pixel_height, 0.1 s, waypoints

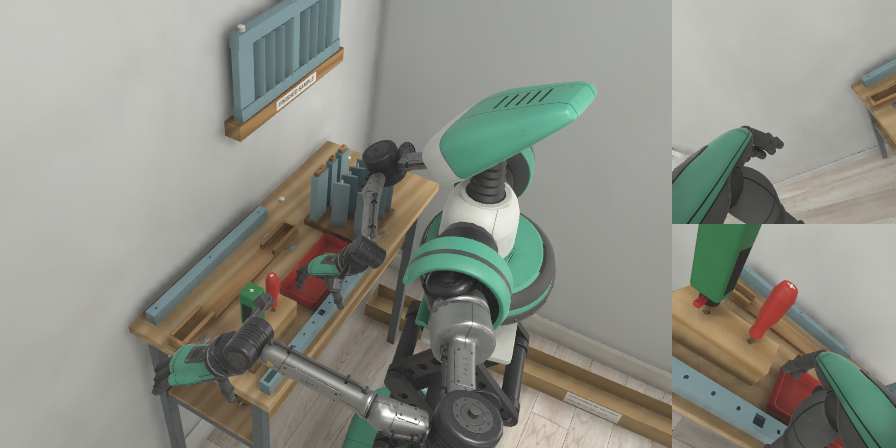R 29 1185 1035, 0 100 0, -85 0 52, 96, tips 15 -11 123, 24 103 125, 6 105 125, -10 40 66, -22 39 60. L -179 971 629, -1 100 1, 95 1 -31, 96, tips 15 12 123, 21 -106 124, 4 -106 125, -13 -107 122, -28 -104 102. Base. Camera 1291, 4 68 74, 100 -6 0

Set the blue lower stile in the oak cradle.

R319295102500499500482t500511501i500486500m500488500r500500501l500500500 L199385320499501499500
